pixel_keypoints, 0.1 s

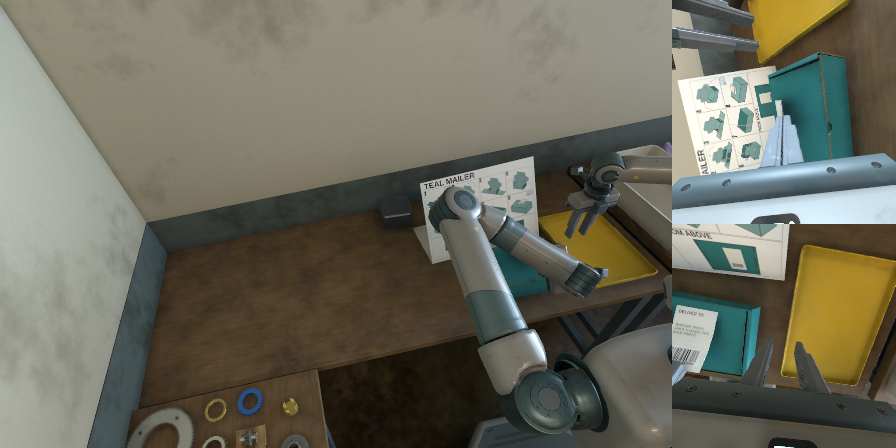R 780 26 1209, 11 70 71, 98 -21 5, 37. L 620 105 1154, 13 -11 99, 18 98 8, 0. Base. Camera 1101, -11 -70 -71

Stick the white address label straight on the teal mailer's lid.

R750470500 L713571508698564507696550506 B500500500
